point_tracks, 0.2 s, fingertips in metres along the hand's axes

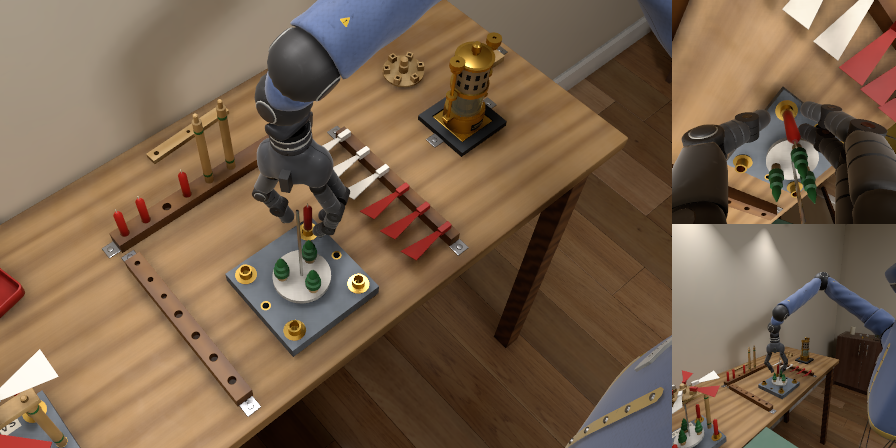R -51 -13 1272, 6 58 81, 96 18 -20, 35, tips 0 -28 177, 15 30 178, -15 29 178. Base. Camera 1972, 0 -55 -84
0: (294.7, 165.9, 1.175)
1: (285.8, 211.8, 1.277)
2: (319.5, 218.0, 1.266)
3 thumb: (0.000, -0.028, 0.177)
4 index: (0.015, 0.030, 0.178)
5 middle: (-0.015, 0.029, 0.178)
base: (0.000, 0.000, 0.000)

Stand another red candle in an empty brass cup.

0: (294.6, 165.9, 1.175)
1: (286.1, 211.8, 1.277)
2: (319.2, 217.9, 1.266)
4 index: (0.015, 0.029, 0.178)
5 middle: (-0.015, 0.028, 0.178)
